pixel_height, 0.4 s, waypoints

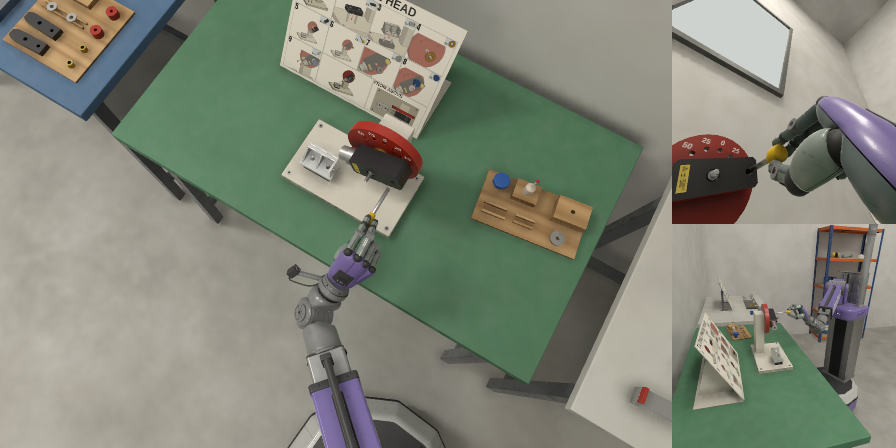R 52 968 274, 50 -1 86, 21 -97 -14, 13, tips 15 32 121, 24 61 123, 6 58 122, -8 29 64, -17 31 57. Base. Camera 1201, -1 96 27, 100 1 0

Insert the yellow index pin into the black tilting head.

R368223230500501500488t502519492i498488496m500491496r500500499l500500501 B500500500
